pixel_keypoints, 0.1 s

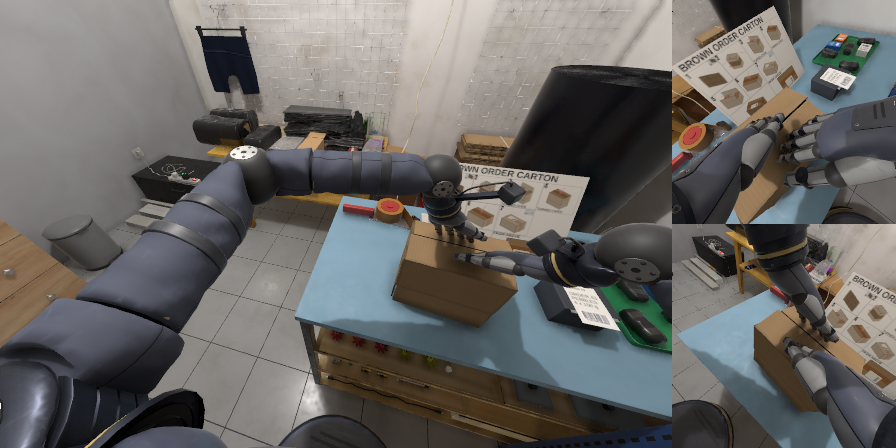R 284 141 443, -30 83 47, -4 -50 87, 28, tips 55 104 75, 26 141 101, 5 153 104, -17 146 96, -40 122 85. L 262 82 496, 6 96 28, -65 25 -72, 30, tips 55 -104 74, 28 -142 98, 4 -156 99, -18 -148 94, -40 -122 86. Base. Head 17 43. Camera 1399, 0 -73 -68

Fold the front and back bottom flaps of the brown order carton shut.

R678539534647626519632595529t500500500i501502497m500502497r498502497 L619484526612567523617557513t500500500i500500500m501504505r501506506l500500499 B500500500 E500500
